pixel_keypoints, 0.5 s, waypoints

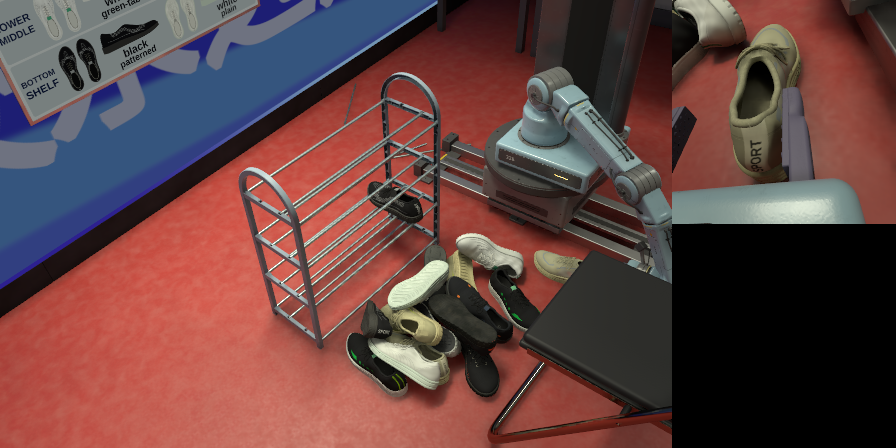R 862 124 1956, -72 -28 64, 66 -55 50, 72. Base. Camera 1593, -10 -73 -67

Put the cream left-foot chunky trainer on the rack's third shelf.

R796583525 B500500500
